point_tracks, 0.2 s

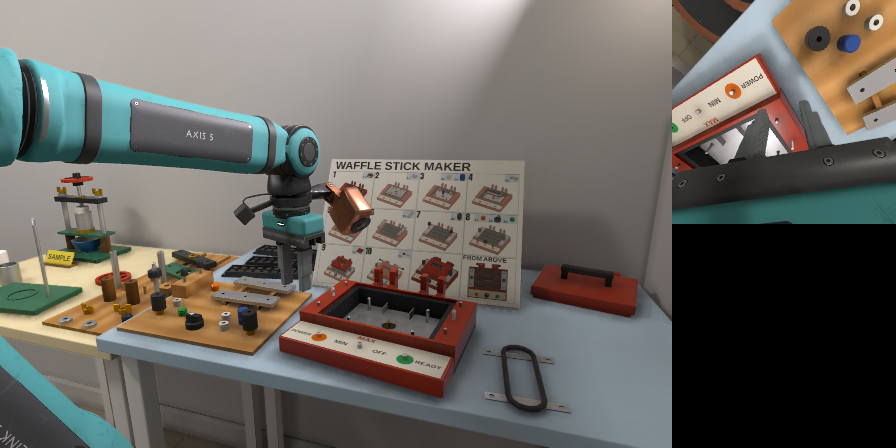R -71 99 733, 3 97 24, -72 -14 68, 37. Camera 368, -2 -97 -24
0: (290.7, 212.5, 0.705)
1: (305.6, 283.3, 0.714)
2: (284.4, 275.7, 0.753)

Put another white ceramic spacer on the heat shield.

0: (253.1, 214.0, 0.711)
1: (268.3, 284.0, 0.721)
2: (247.9, 276.5, 0.758)
